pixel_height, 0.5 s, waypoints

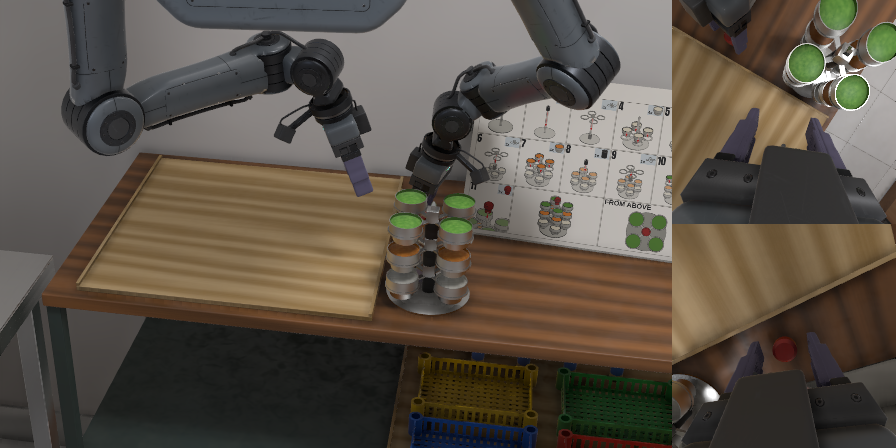R 167 1018 1784, -23 97 11, 41 0 91, 59. L 51 862 1619, 33 94 6, 18 0 -98, 63. Base. Camera 1057, 1 51 86, 100 -2 0

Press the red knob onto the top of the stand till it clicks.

R416218020500500500485 L358176195 B500500500
